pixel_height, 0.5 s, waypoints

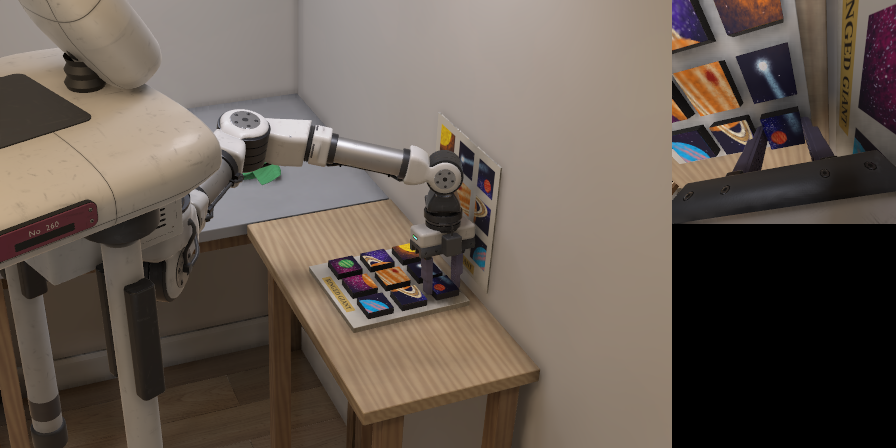R 218 1093 1622, 4 99 -11, 92 1 39, 47. Camera 1126, 1 51 86, 100 -2 0

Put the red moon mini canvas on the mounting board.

R440285030500500500515
